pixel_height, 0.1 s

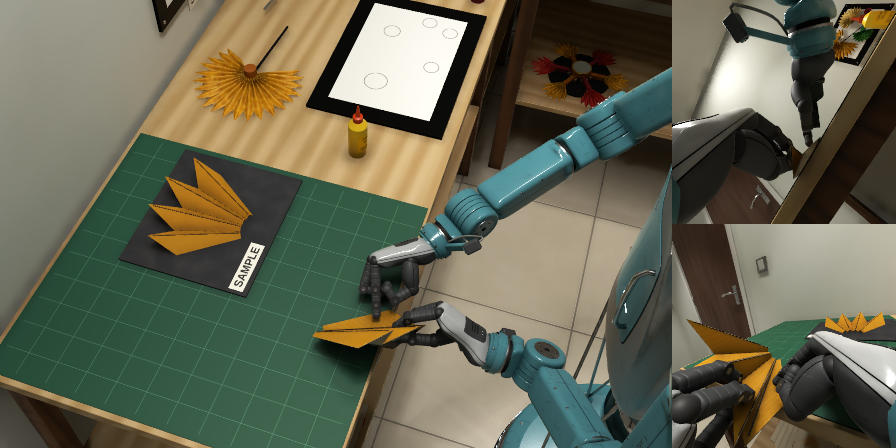R 56 1180 712, -30 57 -76, -95 -21 21, 0, tips 21 44 80, 18 47 124, 6 43 74. L 90 1174 668, -91 40 5, 37 87 -33, 0, tips 12 -40 123, 24 -50 124, 4 -53 124. Base. Camera 1196, -1 80 60, 100 1 0

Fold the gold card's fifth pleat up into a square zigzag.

R376310016t500500500i499500500m500500500 L399333019500500499500t504477490i497510495m501513493 B500500500
